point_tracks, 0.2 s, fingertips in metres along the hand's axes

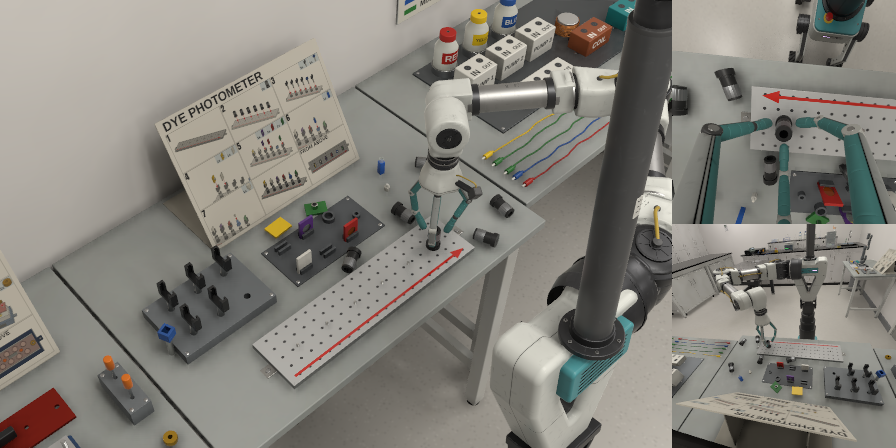R 204 16 1792, 1 67 74, -95 23 -20, 42, tips 0 -27 200, 24 13 199, -23 14 199. Base. Camera 1406, 0 -67 -75
0: (438.2, 190.1, 1.703)
1: (447.3, 227.1, 1.798)
2: (419.4, 233.9, 1.786)
3 thumb: (0.000, -0.027, 0.200)
4 index: (0.024, 0.013, 0.199)
5 middle: (-0.023, 0.014, 0.199)
base: (0.000, 0.000, 0.000)

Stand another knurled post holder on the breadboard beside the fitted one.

0: (440.8, 179.6, 1.685)
1: (449.4, 216.6, 1.782)
2: (422.3, 225.5, 1.766)
4 index: (0.024, 0.014, 0.199)
5 middle: (-0.024, 0.013, 0.199)
